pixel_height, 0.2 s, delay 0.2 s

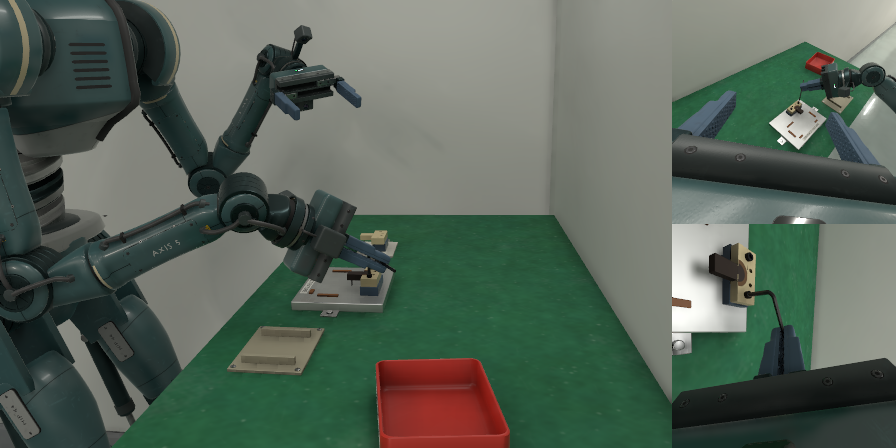R 48 258 853, 82 49 29, 46 -87 16, 3. L -20 57 1138, 46 38 -80, -89 11 -45, 110. Base. Camera 336, -1 23 97, 100 4 0

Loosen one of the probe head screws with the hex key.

R385259078500473501497
